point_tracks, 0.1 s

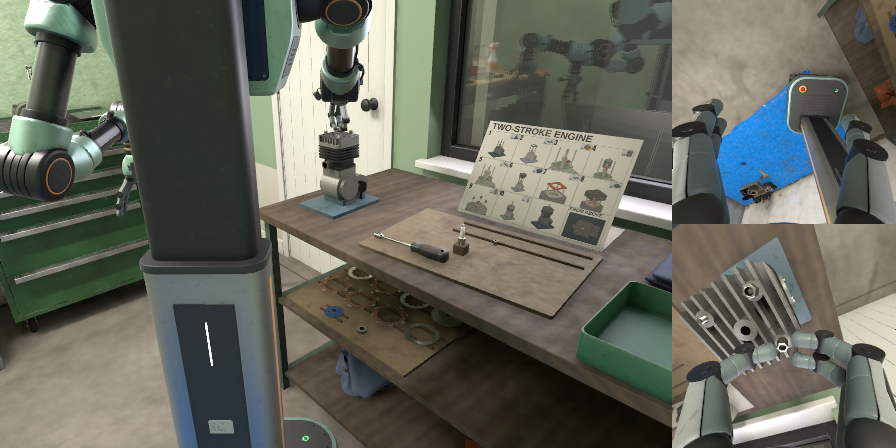R 13 -302 1463, 3 92 40, -33 -37 87, 13, tips 0 -15 130, 12 15 131, -12 14 130. L -474 -38 1149, 3 92 39, 100 -2 -3, 126, tips 0 75 145, 12 -74 147, -12 -74 147. Base. Camera 540, -2 -92 -40
0: (338.2, 91.9, 1.415)
1: (340.9, 131.0, 1.448)
2: (337.4, 129.1, 1.477)
3: (0.000, -0.015, 0.130)
4: (0.012, 0.015, 0.131)
5: (-0.012, 0.014, 0.130)
10: (139.9, 162.2, 1.102)
11: (177.5, 207.4, 1.147)
12: (121.0, 208.5, 1.151)
13: (0.000, 0.075, 0.145)
14: (0.012, -0.074, 0.147)
15: (-0.012, -0.074, 0.147)
base: (0.000, 0.000, 0.000)

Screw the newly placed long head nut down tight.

0: (337.9, 91.5, 1.416)
1: (342.5, 130.2, 1.455)
2: (334.8, 129.0, 1.474)
3: (0.000, -0.016, 0.130)
10: (139.8, 162.2, 1.102)
11: (177.5, 207.3, 1.147)
12: (121.0, 208.5, 1.151)
